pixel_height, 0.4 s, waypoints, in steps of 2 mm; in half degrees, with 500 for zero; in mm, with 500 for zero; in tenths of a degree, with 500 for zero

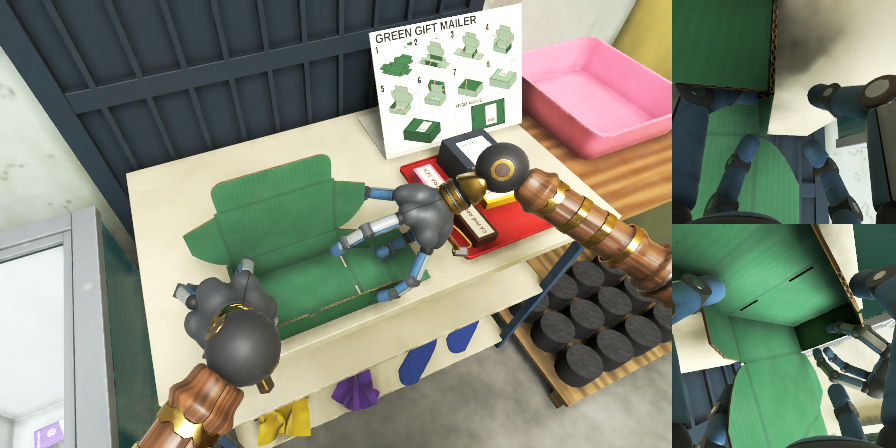R 52 630 434, -76 63 -14, -51 -73 -45, 156, tips 0 -85 179, 91 0 179, 0 91 179, -91 0 179. L -194 637 332, -33 74 59, -34 49 -80, 71, tips 0 45 179, 45 4 179, 8 -45 182, -44 0 179. Base. Camera 1530, 0 78 62, 100 0 0

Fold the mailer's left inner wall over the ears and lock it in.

R364252444498501500539t500455487i500499500m500500500r500500500 L222300446497505502501t500500500i477505490m493500497r500500500 B500500500
